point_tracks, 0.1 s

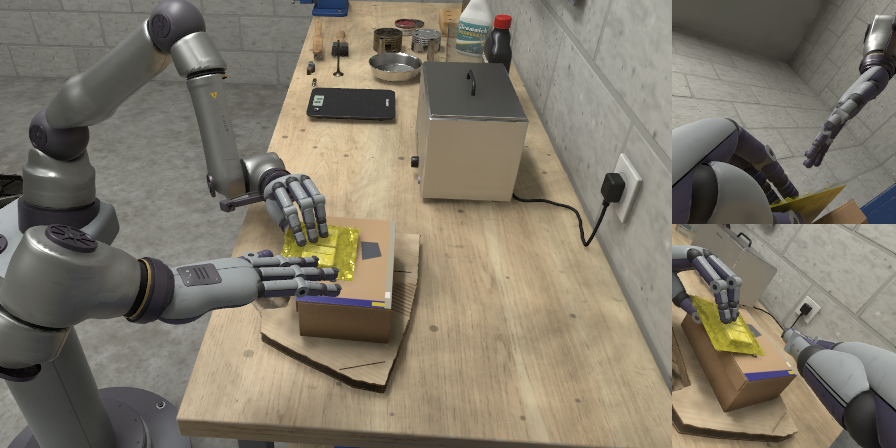R -106 128 695, 24 69 68, 85 -49 20, 34, tips 61 114 82, 34 160 104, 5 171 110, -22 160 106. L -49 28 856, 38 81 -44, -14 52 84, 9, tips 19 -46 136, 24 -72 138, 6 -71 137, -13 -69 133. Camera 1536, 0 -80 -60
0: (209.8, 265.1, 0.614)
1: (228.2, 340.4, 0.690)
2: (267.5, 316.7, 0.701)
3: (0.061, 0.114, 0.082)
4: (0.034, 0.160, 0.104)
5: (0.005, 0.171, 0.110)
6: (-0.022, 0.160, 0.106)
10: (275.4, 179.5, 0.909)
11: (301.4, 246.7, 0.869)
12: (303.3, 237.2, 0.844)
13: (0.019, -0.046, 0.136)
14: (0.024, -0.072, 0.138)
15: (0.006, -0.071, 0.137)
16: (-0.013, -0.069, 0.133)

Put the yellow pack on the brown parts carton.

0: (210.0, 265.6, 0.614)
1: (228.3, 340.8, 0.690)
2: (267.7, 317.0, 0.701)
3: (0.061, 0.114, 0.081)
4: (0.034, 0.160, 0.105)
6: (-0.022, 0.159, 0.106)
10: (276.6, 184.8, 0.914)
11: (302.4, 251.6, 0.874)
12: (304.1, 243.8, 0.853)
13: (0.019, -0.047, 0.136)
14: (0.024, -0.070, 0.138)
15: (0.005, -0.070, 0.137)
16: (-0.013, -0.068, 0.133)
